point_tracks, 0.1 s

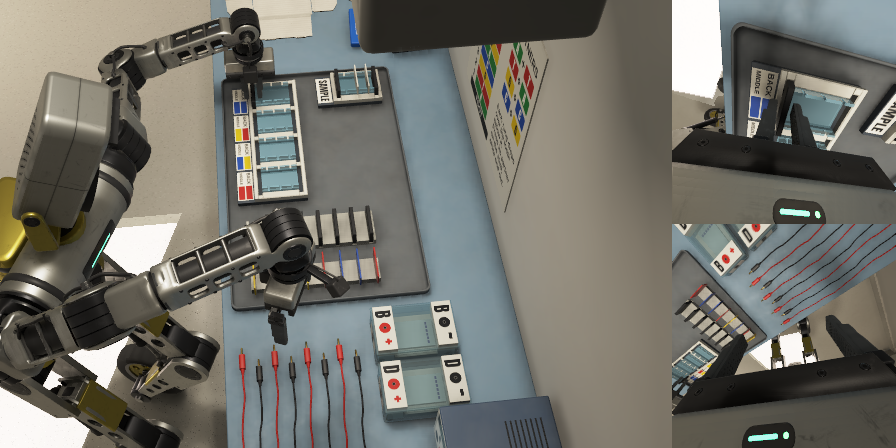R -69 132 1393, 0 56 83, -29 79 -54, 110. L -196 -310 2038, 0 56 83, 99 -8 6, 20. Base. Camera 1559, 0 -56 -83
0: (288.6, 266.0, 1.294)
1: (304.2, 271.6, 1.428)
2: (279.0, 339.7, 1.358)
10: (247.8, 54.7, 1.939)
11: (260.4, 90.9, 2.039)
12: (243.6, 92.2, 2.037)
base: (0.000, 0.000, 0.000)

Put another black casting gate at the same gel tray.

10: (247.5, 52.4, 1.933)
11: (260.2, 88.8, 2.033)
12: (243.3, 90.1, 2.031)
